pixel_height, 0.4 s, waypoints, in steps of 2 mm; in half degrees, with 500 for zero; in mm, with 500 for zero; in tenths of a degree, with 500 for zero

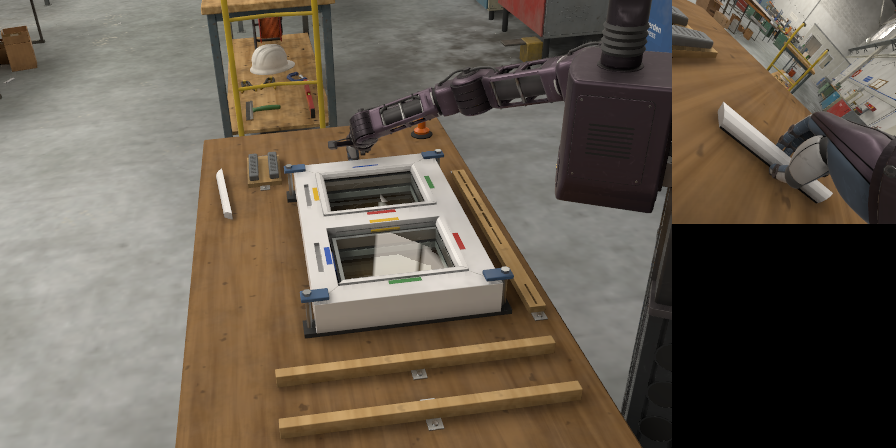R 3 820 1643, -3 98 19, -12 -19 97, 14, tips 12 26 104, 20 52 105, 5 52 105, -8 34 51, -17 33 46. Base. Camera 1675, -3 52 85, 100 5 0

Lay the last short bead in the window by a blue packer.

R353154440500500500487t501511497i500495498m500494498r500500498l500500498 B500500500
